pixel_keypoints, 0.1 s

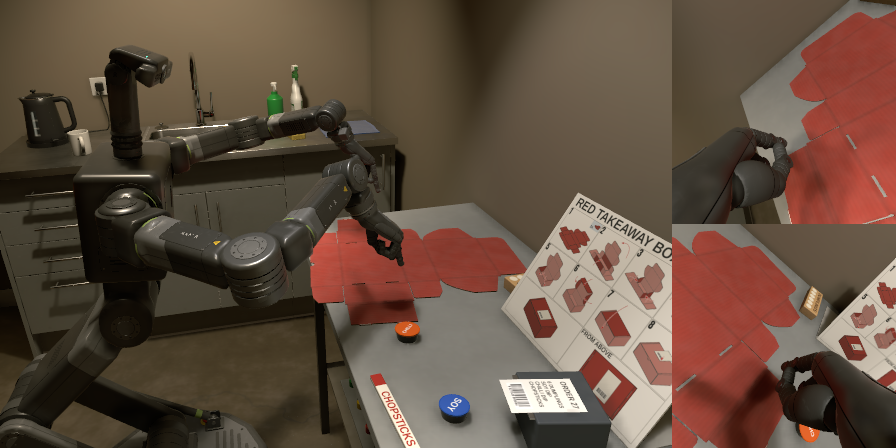R 91 86 1194, -13 92 37, 97 4 24, 0, tips 32 78 94, 28 107 124, 5 40 64, -10 38 59, -22 37 54. L 64 -110 1593, -13 92 36, -97 -5 -24, 0, tips 33 -78 94, 28 -106 124, 5 -40 64, -9 -37 59, -22 -38 54. Base. Camera 1530, -3 -92 -40

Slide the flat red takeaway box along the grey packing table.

R564505510549579509557579510t500500500i500504498m500499500r499500500l500500500 L538406517527464516534465516t500500500i501496497m500501501r500500500l500500501 B500500500
